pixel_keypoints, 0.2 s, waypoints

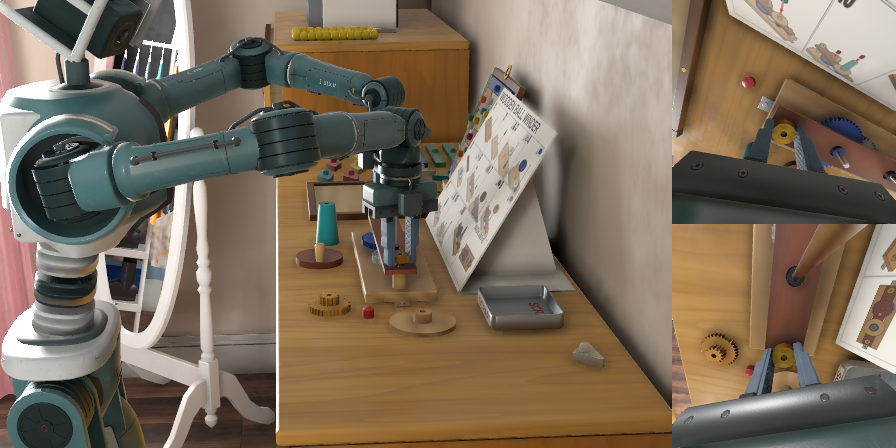R 102 51 1789, 1 96 27, 91 -12 39, 27. L 88 -32 2067, 2 96 29, 29 27 -92, 29. Base. Camera 1660, -1 -96 -28

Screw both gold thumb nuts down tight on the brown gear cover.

R562437500556546505570546494 L546378500545475507547471494 B500500500
